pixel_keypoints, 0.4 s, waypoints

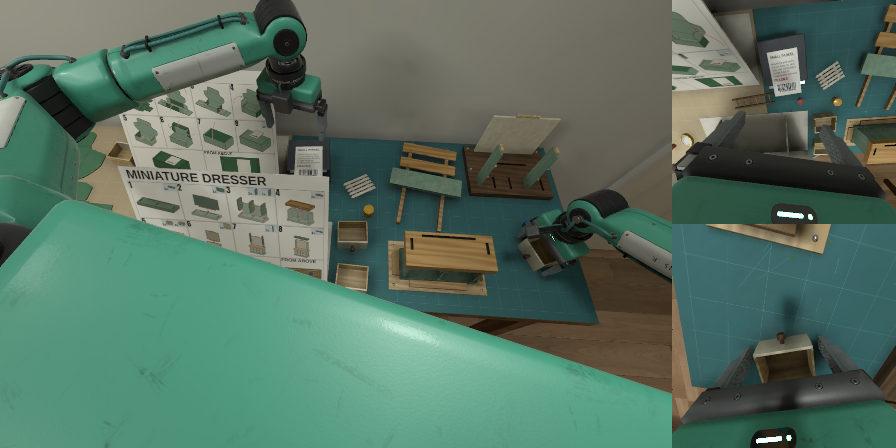R 500 72 775, 0 46 89, -30 -84 44, 98. L -87 -209 665, 0 47 88, 95 28 -15, 110. Base. Camera 751, 0 -46 -89

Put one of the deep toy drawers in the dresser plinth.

R727510500705562512688521489 L452282500487365500432344500
